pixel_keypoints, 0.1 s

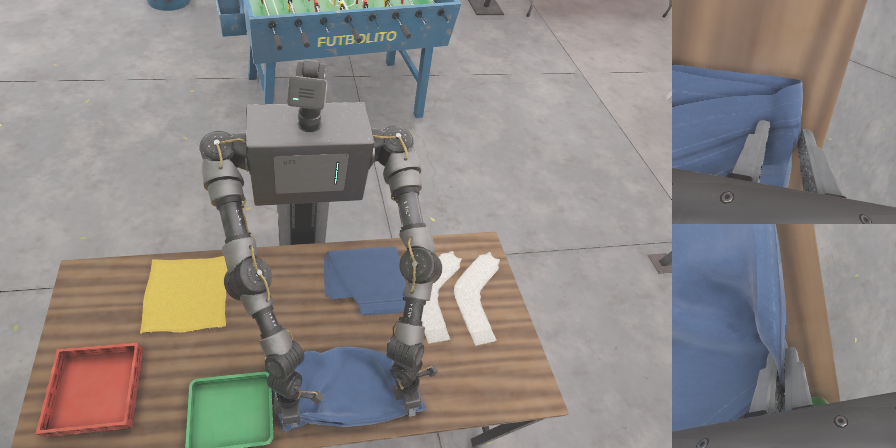R -126 594 1292, 6 80 60, 15 58 -80, 4. L 231 572 1342, 15 79 59, 16 57 -80, 30. Base. Camera 2239, 8 -57 -82

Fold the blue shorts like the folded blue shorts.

R452759498457781506458805489 L570738498575781498570760498 B500500500
